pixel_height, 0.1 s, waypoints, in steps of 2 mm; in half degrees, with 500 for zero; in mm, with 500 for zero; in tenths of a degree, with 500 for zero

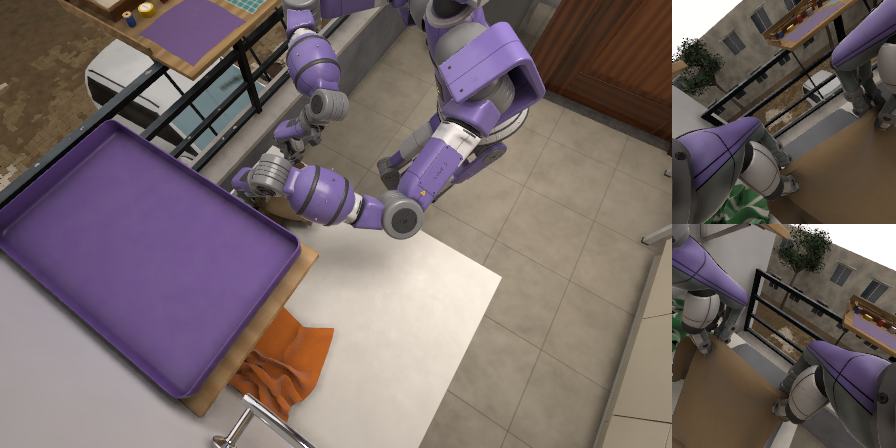R -136 797 551, -5 99 -16, -94 1 35, 3, tips 16 31 125, 19 49 125, 4 49 125, -13 47 122. L -212 797 433, 3 100 -4, 84 -4 -54, 5, tips 19 -28 125, 25 -48 125, 4 -49 126, -13 -47 122. Base. Camera 1739, -1 92 40, 100 1 0

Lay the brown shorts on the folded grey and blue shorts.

R288156469501500505497t502526491i500487494m501493496r500500500 L257195469502500505495t499473491i494513494m500507495r500499500 B499500500
